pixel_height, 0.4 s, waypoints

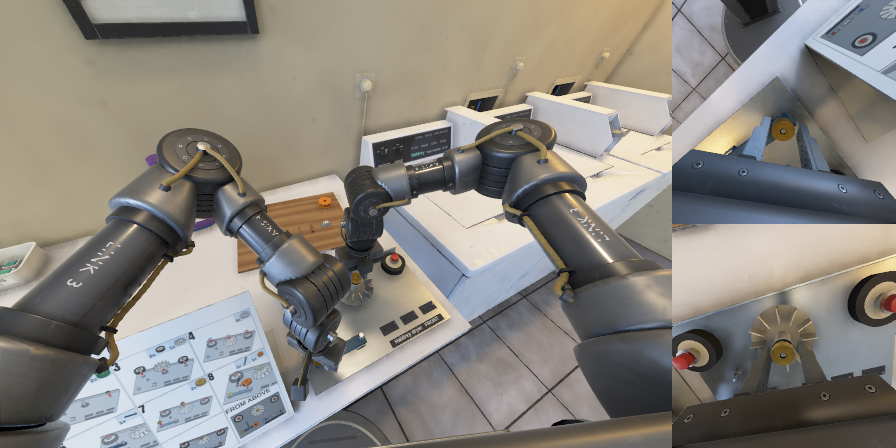R 56 534 345, 0 100 0, 92 0 38, 37. L -39 574 157, 0 100 0, -89 0 45, 37. Base. Camera 614, 0 69 72, 100 0 0

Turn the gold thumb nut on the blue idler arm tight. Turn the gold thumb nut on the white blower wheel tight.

R355276081500420500500 L318357040500420500500 B500500500
